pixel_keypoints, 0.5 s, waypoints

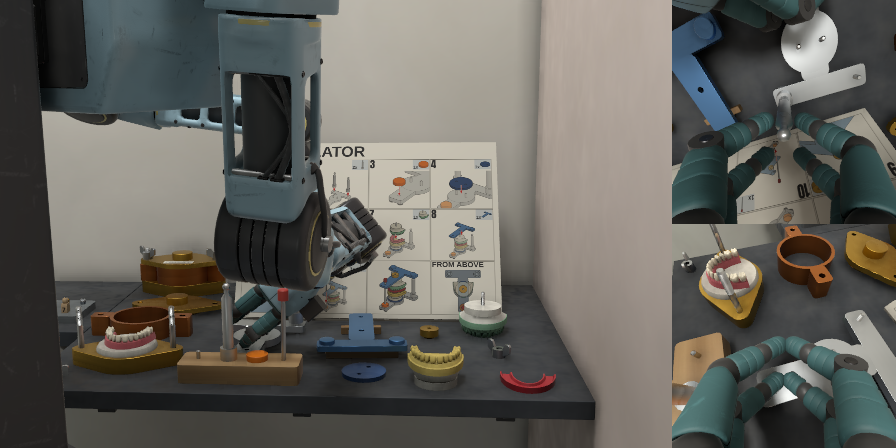R -131 144 1159, -69 61 40, 37 -18 91, 0, tips 19 -5 130, 19 8 130, -19 6 129, -19 -7 129. L -53 67 1265, 2 98 19, -91 -6 41, 17, tips 18 17 131, 19 -17 131, -19 -17 131, -19 17 131. Base. Camera 398, -1 -98 -19

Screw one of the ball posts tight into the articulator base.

R463586501402664500409658500t500502499i500496499m500497499r500502500 L462449500456565499472568502t500494500i500504500m500505500r500495500 B500500500
